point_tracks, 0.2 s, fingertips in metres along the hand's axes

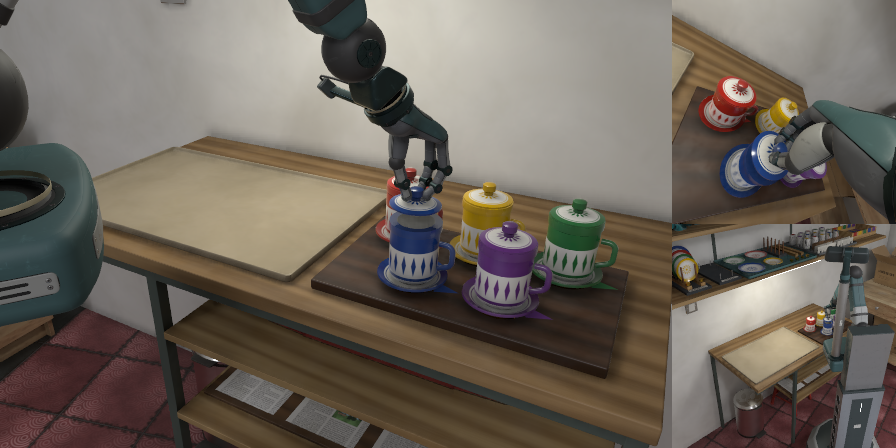R 114 -49 822, 0 90 44, 88 -21 42, 12, tips 15 33 124, 21 61 125, 4 60 125. Base. Camera 484, 0 -90 -44
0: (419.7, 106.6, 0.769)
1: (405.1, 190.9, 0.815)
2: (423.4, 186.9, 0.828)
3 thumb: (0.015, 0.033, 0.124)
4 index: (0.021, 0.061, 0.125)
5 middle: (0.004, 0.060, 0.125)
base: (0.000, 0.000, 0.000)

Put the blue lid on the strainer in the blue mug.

0: (421.3, 108.4, 0.767)
1: (410.0, 192.0, 0.815)
2: (421.5, 189.5, 0.824)
3 thumb: (0.016, 0.045, 0.121)
4 index: (0.021, 0.054, 0.123)
5 middle: (0.005, 0.055, 0.124)
